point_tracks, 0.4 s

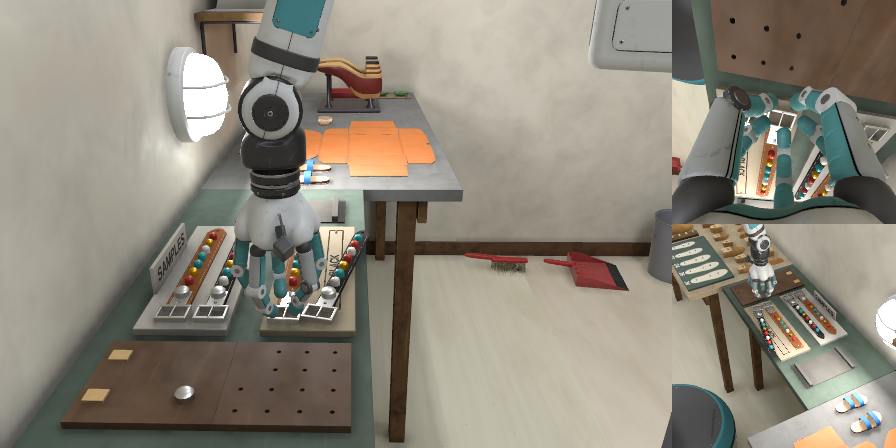R -71 97 739, 1 92 40, -71 -27 65, 33, tips 0 -24 147, 23 -7 147, 14 20 147, -14 20 146, -23 -7 147. Base. Camera 437, -1 -92 -40
0: (276.2, 211.9, 0.692)
1: (294.3, 304.0, 0.722)
2: (268.2, 289.6, 0.756)
3: (0.000, -0.024, 0.147)
4: (0.023, -0.007, 0.147)
5: (0.014, 0.020, 0.147)
6: (-0.014, 0.020, 0.146)
7: (-0.023, -0.007, 0.147)
base: (0.000, 0.000, 0.000)

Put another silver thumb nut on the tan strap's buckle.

0: (256.5, 220.5, 0.668)
1: (283.2, 306.8, 0.717)
2: (241.2, 308.1, 0.714)
3: (0.000, -0.025, 0.147)
4: (0.024, -0.007, 0.147)
5: (0.015, 0.020, 0.147)
6: (-0.015, 0.021, 0.147)
7: (-0.024, -0.008, 0.147)
